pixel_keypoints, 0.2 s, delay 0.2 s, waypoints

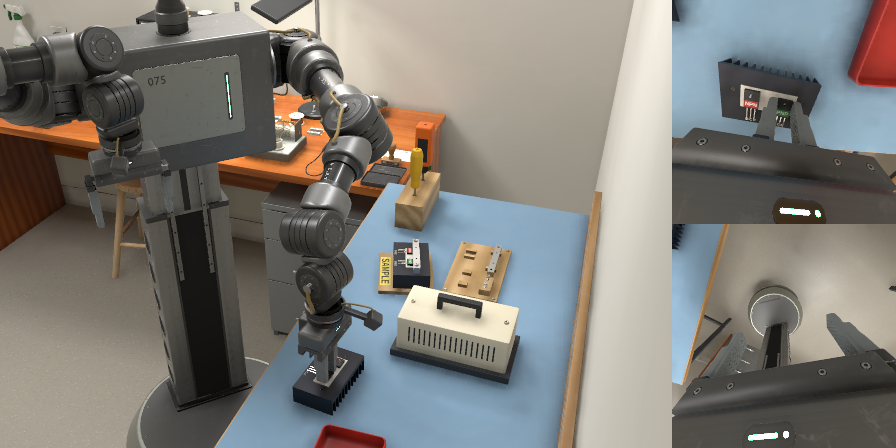R -356 -22 1253, 2 85 52, -91 23 -35, 110. L -17 261 1261, 1 85 53, -46 47 -75, 19. Base. Camera 941, -1 -85 -52

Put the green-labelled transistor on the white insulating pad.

R288389500 L488640501485727503493710500 B500500500
